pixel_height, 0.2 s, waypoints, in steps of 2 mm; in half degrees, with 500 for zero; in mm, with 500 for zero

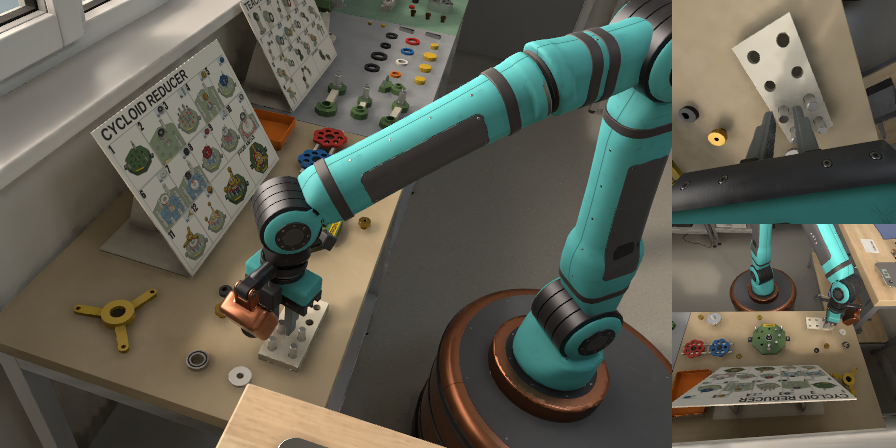R -21 693 565, 0 100 0, 84 0 -54, 23. Camera 1465, 6 64 76, 100 -10 0

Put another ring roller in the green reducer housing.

R280323383
